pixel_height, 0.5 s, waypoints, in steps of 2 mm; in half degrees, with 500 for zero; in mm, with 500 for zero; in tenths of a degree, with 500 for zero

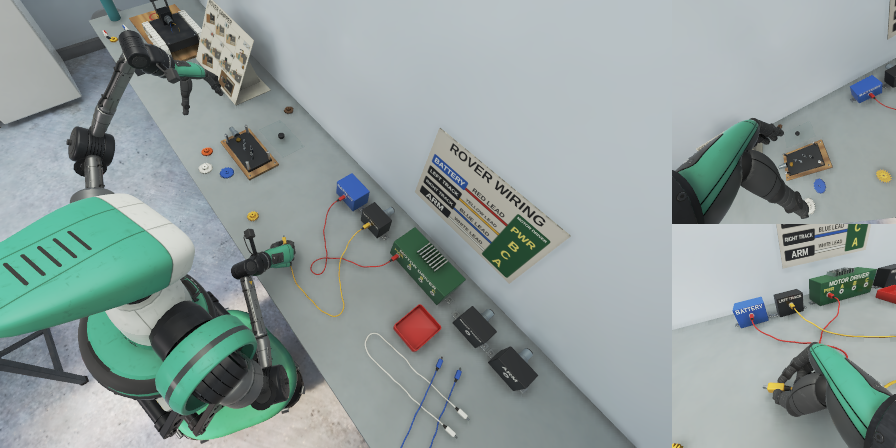R -147 1070 554, -4 70 71, 100 0 6, 1, tips 15 35 124, 16 58 126, 7 44 68, -10 40 60, -21 40 55. L -363 677 806, 0 100 0, -66 0 -75, 96, tips 15 12 123, 21 -106 124, 4 -106 125, -13 -107 122, -28 -104 102. Base. Camera 1911, 3 86 51, 100 -3 0

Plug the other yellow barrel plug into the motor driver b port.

R306241460499528506499t501512496i502488496m500500495r500501497l500501497 L202100617500500500500 B500500500
